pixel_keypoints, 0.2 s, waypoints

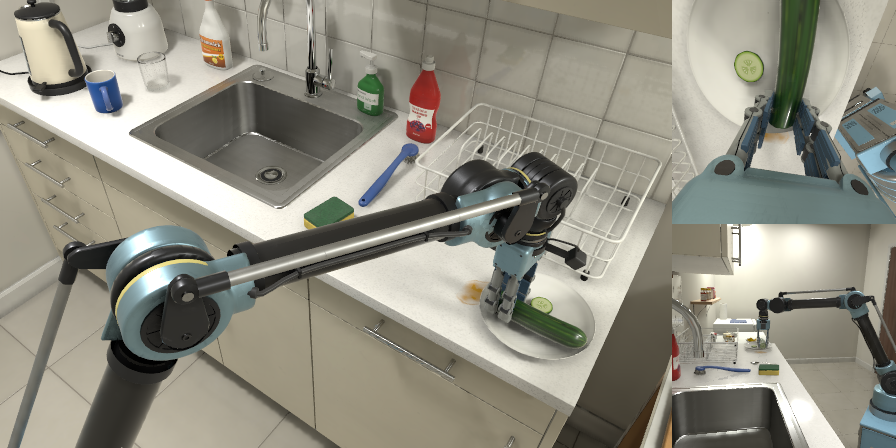R 301 133 983, 1 75 66, -69 48 -54, 36. Camera 793, 0 -75 -66

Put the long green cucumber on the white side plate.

R682538499679593505657628494
